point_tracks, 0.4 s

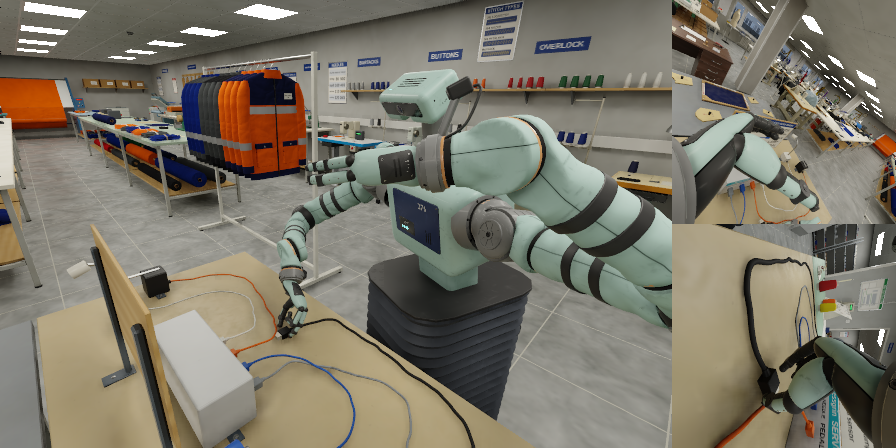R -126 263 818, -44 90 -5, 65 28 -70, 23, tips 13 15 104, 13 63 106, 6 37 62. L 12 -85 451, -45 -17 88, 87 -30 39, 81, tips 13 10 103, 18 -89 104, 3 -89 105. Base. Camera 565, 1 -93 -36
0: (306.2, 284.1, 0.824)
1: (280.6, 323.0, 0.833)
2: (289.9, 331.6, 0.803)
3: (0.013, 0.015, 0.104)
4: (0.013, 0.063, 0.106)
5: (0.006, 0.037, 0.062)
10: (396.5, 162.8, 0.346)
11: (373.0, 154.1, 0.471)
12: (310.8, 170.6, 0.432)
13: (0.013, 0.010, 0.103)
14: (0.018, -0.089, 0.104)
15: (0.003, -0.089, 0.105)
base: (0.000, 0.000, 0.000)

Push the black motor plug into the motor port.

0: (306.4, 286.6, 0.827)
1: (280.8, 325.1, 0.837)
2: (290.2, 333.9, 0.806)
10: (396.7, 162.4, 0.347)
11: (373.1, 154.0, 0.471)
12: (311.0, 170.5, 0.432)
